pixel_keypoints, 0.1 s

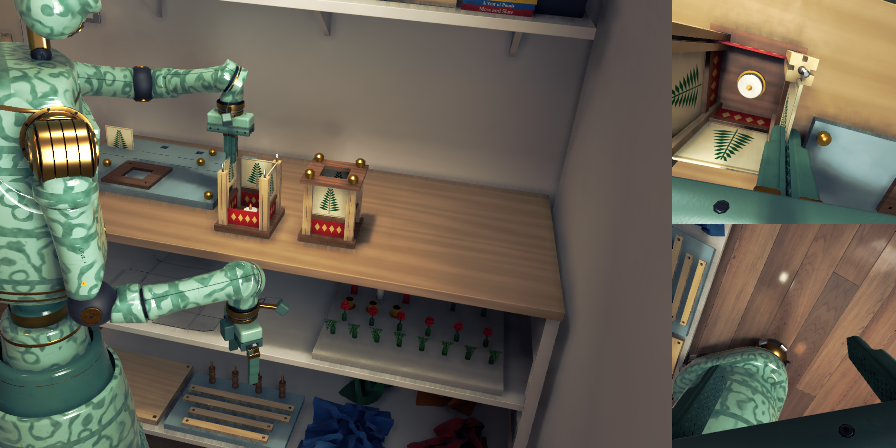R -202 298 1434, -6 88 47, 46 44 -77, 110. L -272 -172 1712, -7 88 46, -98 -15 14, 1. Base. Camera 1625, 6 -88 -47

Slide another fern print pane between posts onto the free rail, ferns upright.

R406635500 L395344505393409505398410505 B500500500
